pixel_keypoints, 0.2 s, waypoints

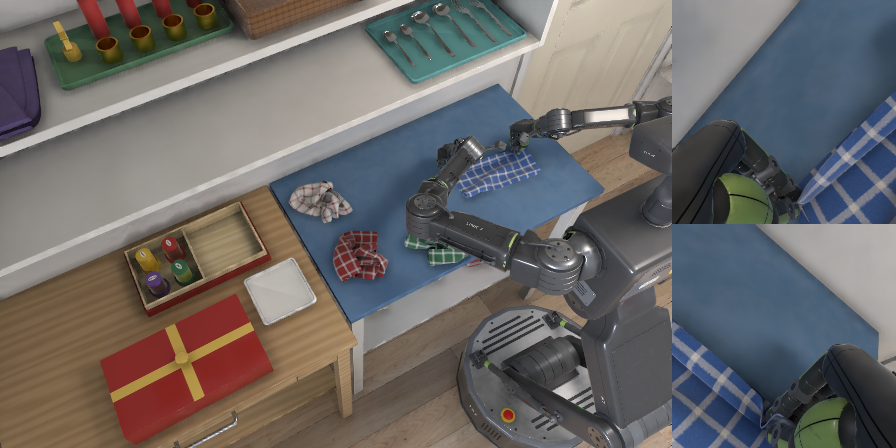R 575 -238 1764, 6 59 80, -48 -69 54, 0, tips 13 38 125, 21 51 126, 4 50 126, -12 47 121, -28 49 109. L 371 -170 1732, 5 59 80, 20 78 -59, 0, tips 12 -40 125, 20 -50 125, 4 -49 125, -12 -47 122, -27 -49 109. Base. Camera 2206, -4 -54 -84

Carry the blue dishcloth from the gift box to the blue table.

R686346500t502503498i500503500m500507499r499509501l499506501 L621377500t503498498i501494501m499491500r499489501l499493501 B500500500
